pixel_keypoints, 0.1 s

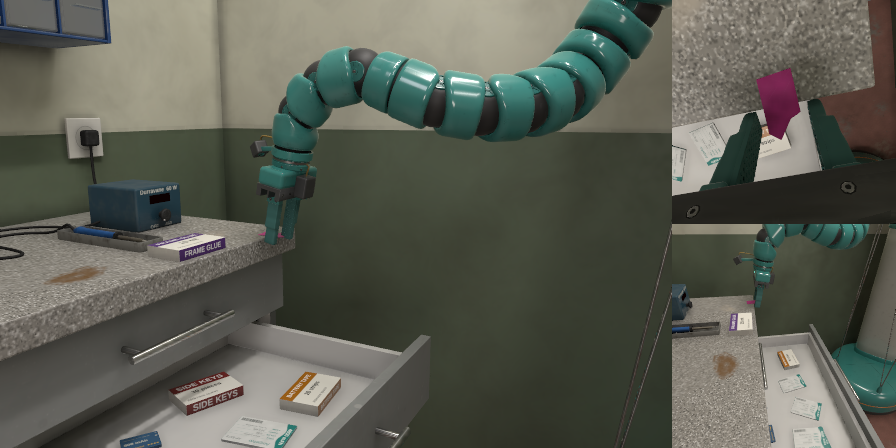R -98 18 972, -18 94 28, 48 -17 86, 40. Camera 449, 0 -98 -19

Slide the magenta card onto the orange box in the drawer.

R454414501434518503452509498
